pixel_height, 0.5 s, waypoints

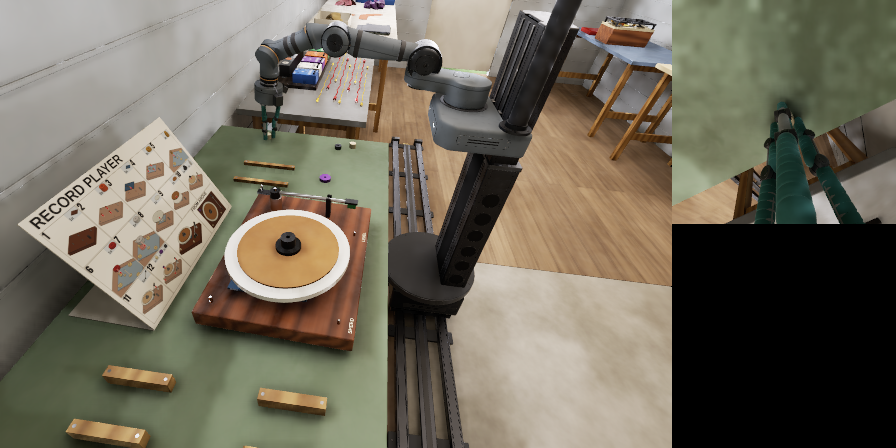R -233 634 1252, -9 100 2, -98 -8 -19, 25. Base. Camera 651, 4 66 75, 100 -6 0

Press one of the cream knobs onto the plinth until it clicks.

R267131027500499500476 B500501500
